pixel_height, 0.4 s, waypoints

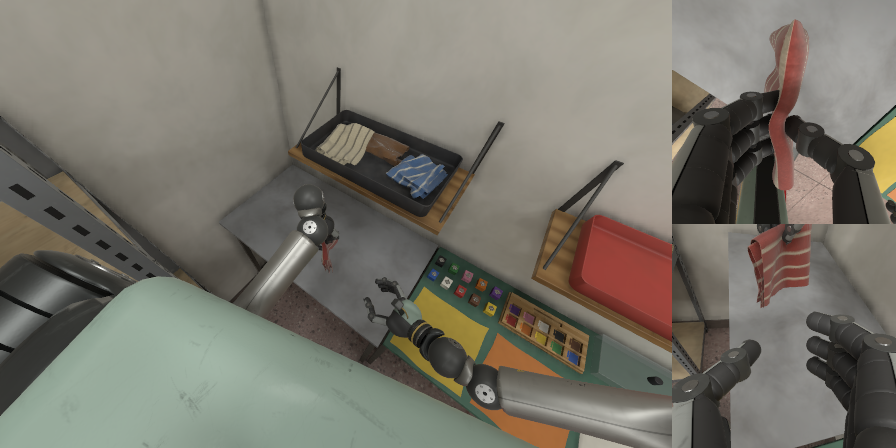R 114 687 241, -53 43 74, 71 -25 66, 40, tips 0 -30 145, 23 28 147, 0 28 147, -23 28 147. L -39 683 418, 12 99 10, 99 -12 -3, 2, tips 0 8 143, 23 -8 145, 0 -11 146, -23 -8 145. Base. Head 23 54. Camera 913, 0 81 58, 100 0 0

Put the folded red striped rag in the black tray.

R375293226500500500501t500500499i500500499m500500500r500501500 L327226302509451475498t500495498i500502499m500505498r500502499 B500500500 E499500
